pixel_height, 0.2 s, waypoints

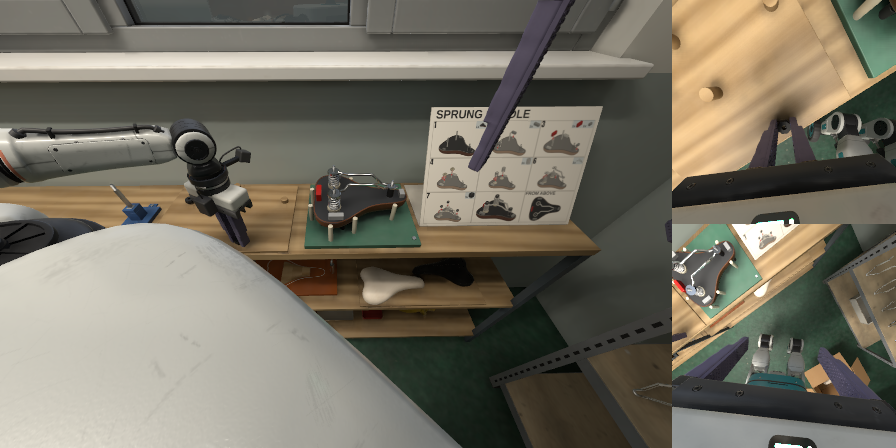R 194 112 152, 0 100 0, 75 0 -67, 128. L -246 440 366, -1 100 0, 90 1 -44, 22. Base. Camera 464, 0 73 69, 100 0 0

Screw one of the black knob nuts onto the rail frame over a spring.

L238235033500496500478
